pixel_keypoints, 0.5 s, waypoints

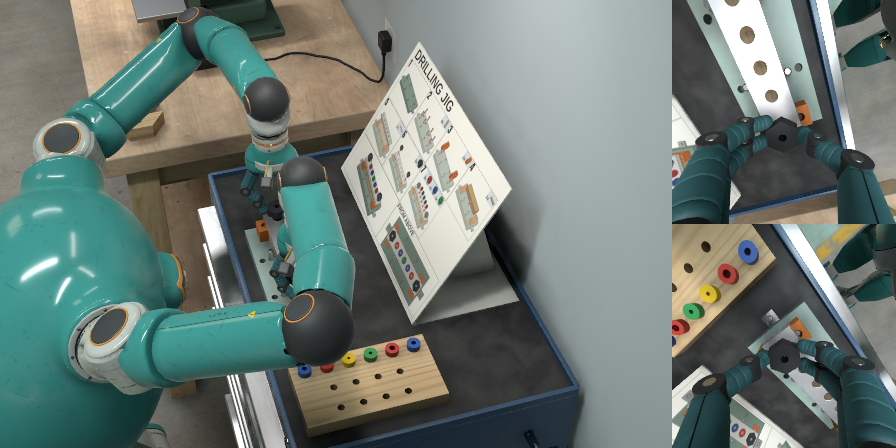R -45 106 1675, 2 72 69, -94 -23 26, 27, tips 0 -22 145, 12 22 146, -12 22 146. L -105 -29 1823, 2 73 69, -99 -6 10, 26, tips 0 21 145, 12 -20 146, -12 -22 146. Base. Camera 1313, -2 -73 -69

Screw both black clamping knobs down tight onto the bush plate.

R468518500474607497467587503t500512496i500493498m500492498 L435394501435466505444480497t500490496i500506498m500508498 B500500500
